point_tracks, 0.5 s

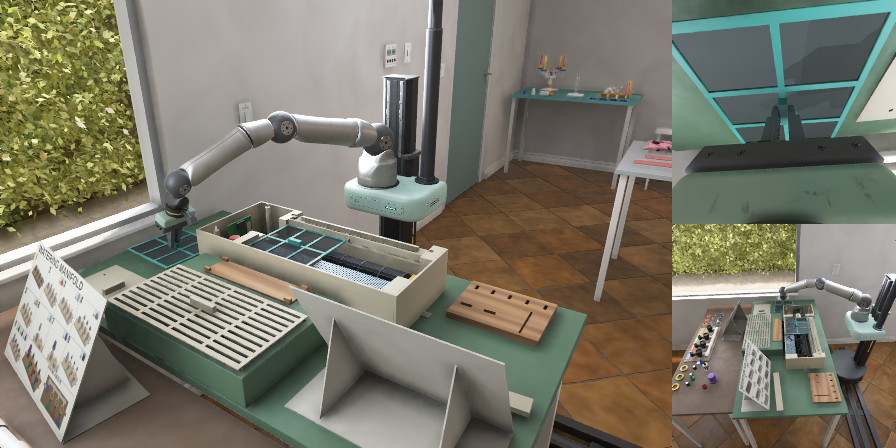R -509 57 1534, -25 78 57, -62 33 -71, 11. Base. Camera 688, -2 -92 -40
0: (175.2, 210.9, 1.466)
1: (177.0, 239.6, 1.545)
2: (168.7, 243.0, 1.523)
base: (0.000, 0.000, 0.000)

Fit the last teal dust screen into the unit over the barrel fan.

0: (172.8, 173.7, 1.415)
1: (173.4, 206.0, 1.490)
2: (167.7, 208.0, 1.476)
